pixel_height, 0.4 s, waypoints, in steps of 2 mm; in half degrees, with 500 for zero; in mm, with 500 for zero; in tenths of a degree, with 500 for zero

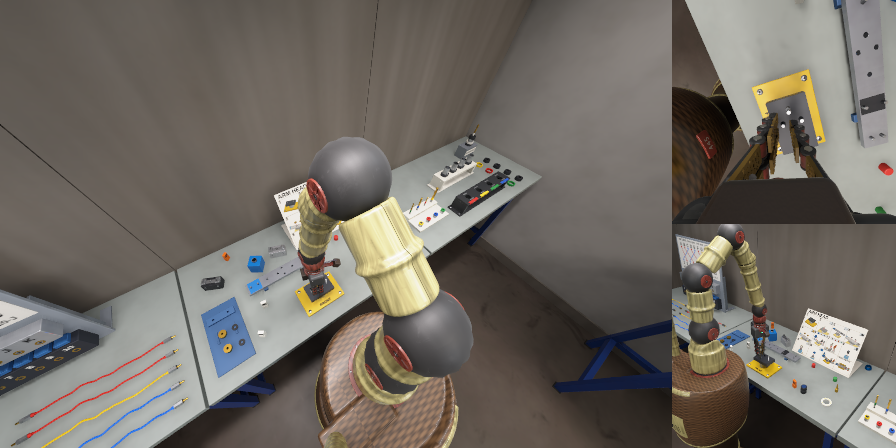R -75 858 361, -1 100 1, -32 -1 95, 18. Base. Camera 1820, 0 78 62, 100 0 0

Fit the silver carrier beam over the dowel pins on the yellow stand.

R304274496500492499540 B500500500
